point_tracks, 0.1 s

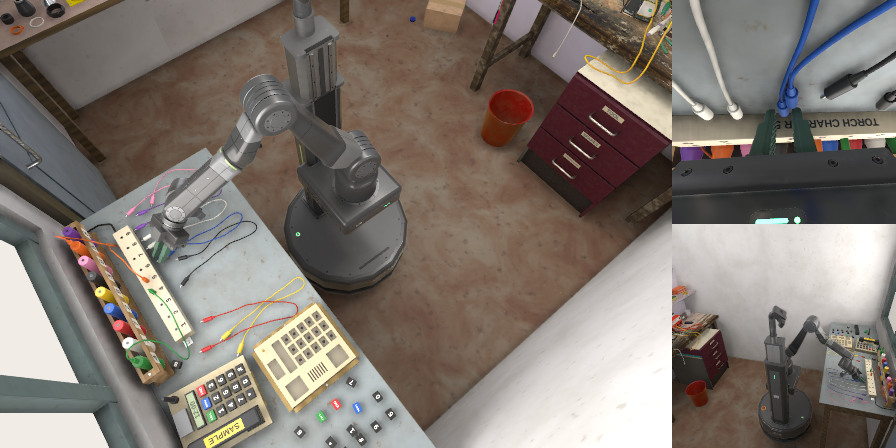R -513 93 1216, -47 77 44, 73 61 -29, 17. Base. Camera 1155, -2 -41 -91
0: (170.6, 223.3, 1.163)
1: (154.6, 250.9, 1.222)
2: (162.4, 259.0, 1.211)
base: (0.000, 0.000, 0.000)

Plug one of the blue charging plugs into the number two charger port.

0: (172.2, 222.4, 1.167)
1: (156.2, 249.9, 1.225)
2: (163.9, 258.0, 1.214)
